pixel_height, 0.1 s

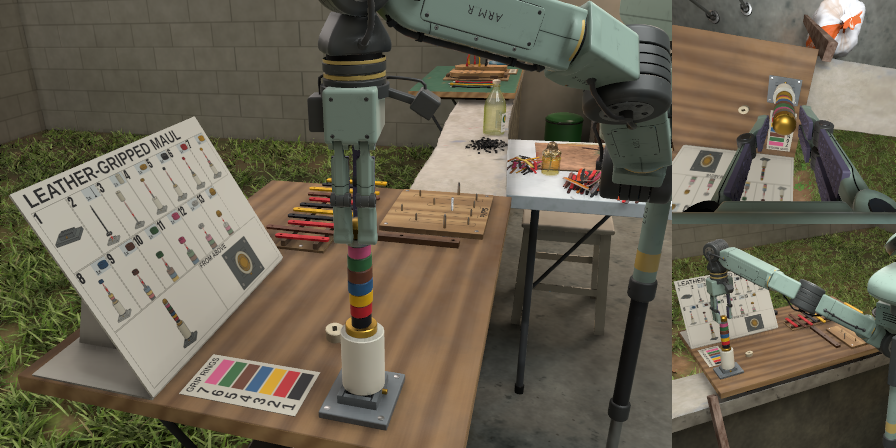R 15 251 622, 0 100 0, -18 0 -98, 38. Base. Camera 492, -1 38 92, 100 4 0

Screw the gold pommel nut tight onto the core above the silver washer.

R358218241500500500479 B500500500
